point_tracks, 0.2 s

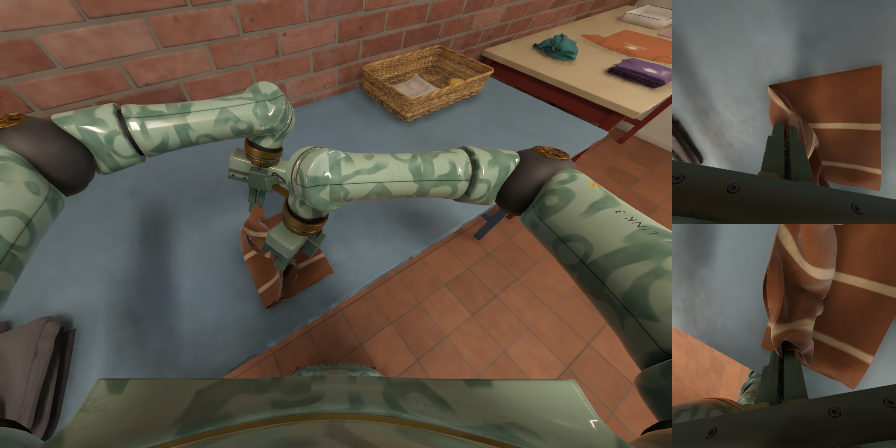R -102 73 435, -39 64 66, 42 -51 75, 3. L -183 -38 510, -32 75 58, 94 20 27, 3. Base. Head 0 56. Camera 497, 0 -56 -83
0: (300.4, 220.5, 0.357)
1: (278.8, 264.5, 0.427)
2: (285.9, 257.0, 0.444)
10: (261.5, 158.3, 0.440)
11: (259.7, 207.5, 0.513)
12: (249.3, 205.3, 0.507)
base: (0.000, 0.000, 0.000)
head: (0.001, 0.978)

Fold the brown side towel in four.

0: (314.1, 219.0, 0.373)
1: (290.6, 261.5, 0.443)
2: (295.9, 255.3, 0.458)
10: (273.8, 159.5, 0.456)
11: (269.1, 206.9, 0.528)
12: (259.9, 204.7, 0.523)
